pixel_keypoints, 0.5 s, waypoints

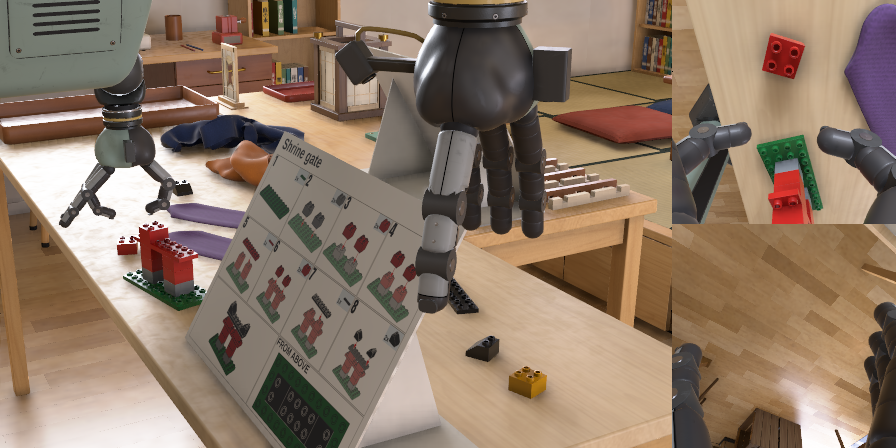R 89 14 641, 2 95 32, 42 -30 86, 126, tips 0 -75 145, 23 74 147, 0 74 147, -23 74 147. L -325 -12 1539, 1 95 31, 94 -12 32, 46, tips 0 33 129, 23 -96 134, 0 -31 130, -23 -102 129. Base. Camera 1336, -1 -95 -32

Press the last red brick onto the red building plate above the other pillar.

R638259500 L280381530309485526265490533t500500500i500496496m500500500r500500501
